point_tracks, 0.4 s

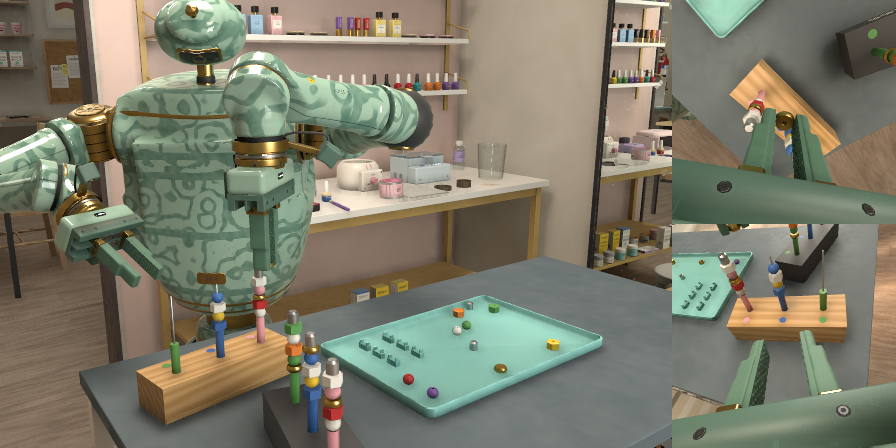R -267 68 893, 74 58 -34, -53 20 -83, 30. L -90 43 822, 2 97 24, -26 24 -94, 16. Base. Camera 410, -1 -97 -23
0: (89.1, 221.2, 0.933)
1: (155.7, 267.2, 0.914)
2: (127.7, 276.6, 0.873)
10: (260.5, 163.4, 0.793)
11: (259.5, 261.0, 0.805)
12: (269.8, 252.8, 0.839)
base: (0.000, 0.000, 0.000)

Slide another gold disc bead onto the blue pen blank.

0: (89.1, 221.2, 0.933)
1: (155.7, 267.2, 0.914)
2: (127.7, 276.5, 0.873)
10: (207.9, 153.2, 0.782)
11: (211.3, 250.5, 0.801)
12: (216.6, 246.1, 0.821)
